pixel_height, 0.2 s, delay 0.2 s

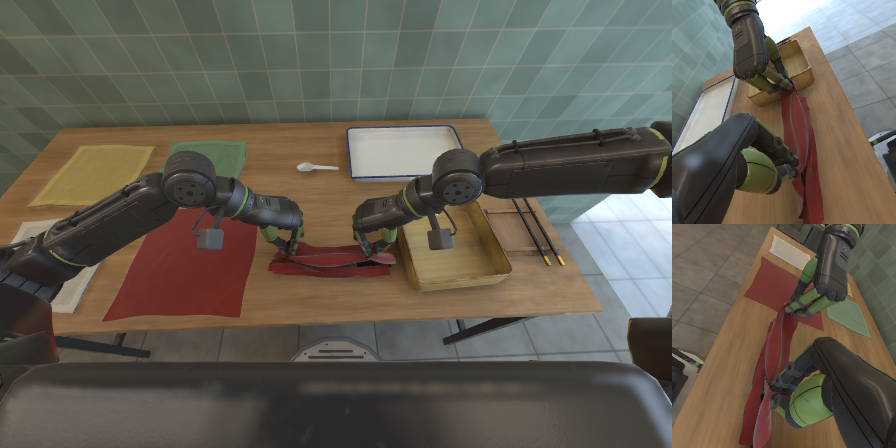R 67 457 232, -2 99 -14, -98 1 22, 0, tips 16 33 123, 23 44 124, 6 42 123, -10 43 56, -22 42 51. L -94 452 234, 5 99 -14, -95 1 -30, 0, tips 15 -40 124, 25 -47 125, 6 -42 123, -10 -43 56, -22 -41 51. Base. Head 0 57. Camera 576, 0 84 54, 100 0 0

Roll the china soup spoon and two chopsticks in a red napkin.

R368260104495500501500t503529487i494487493m498489492r500500500l501500500 L290258110496500498500t505466481i492516492m498512492r500500500l500500500 B500500500
